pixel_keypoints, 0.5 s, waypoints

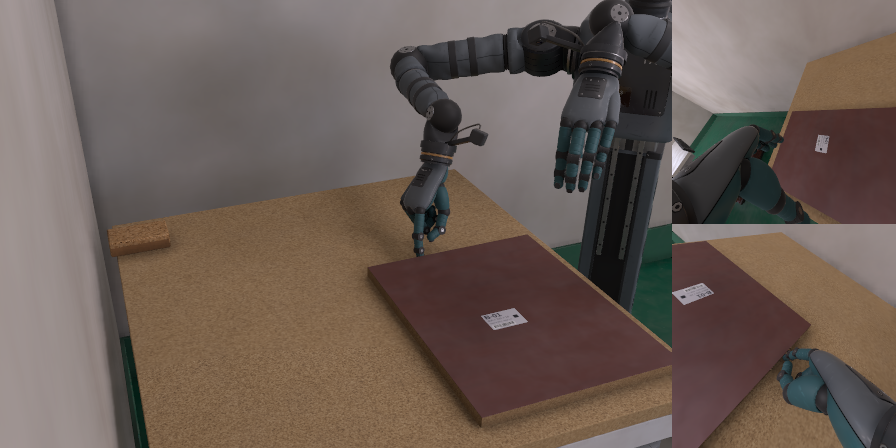R 194 25 1373, 37 85 39, -78 51 -37, 0, tips 33 78 95, 30 112 120, 6 41 64, -10 38 59, -22 37 55. L 352 -86 1119, 2 88 47, 44 -43 79, 96, tips 15 12 123, 21 -106 124, 4 -106 125, -13 -107 122, -28 -104 102. Camera 696, -2 -88 -47

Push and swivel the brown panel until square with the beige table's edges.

R584435494608516494601525494t500501500i507500499m500500500r500500500l500500500 L743297500
